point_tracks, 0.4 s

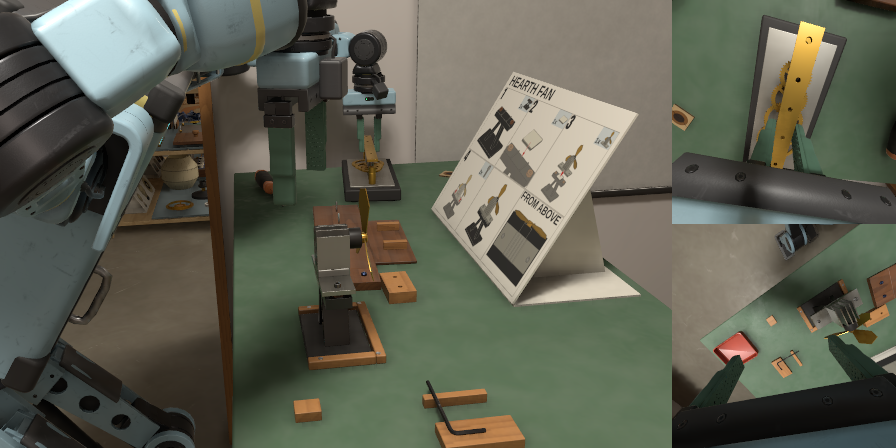R -34 -50 679, 1 94 35, 21 -34 92, 110. L 72 -170 1485, 3 94 35, -100 3 -1, 22. Base. Camera 440, -2 -94 -34
0: (296.7, 49.5, 0.638)
1: (282.5, 192.6, 0.620)
2: (316.2, 156.7, 0.739)
10: (367.7, 89.6, 1.443)
11: (358.6, 145.2, 1.485)
12: (377.8, 144.6, 1.485)
base: (0.000, 0.000, 0.000)

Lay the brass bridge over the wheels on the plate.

0: (296.3, 49.4, 0.638)
1: (282.1, 192.5, 0.620)
2: (315.9, 156.6, 0.739)
10: (367.8, 92.0, 1.446)
11: (363.7, 147.4, 1.487)
12: (372.9, 147.2, 1.487)
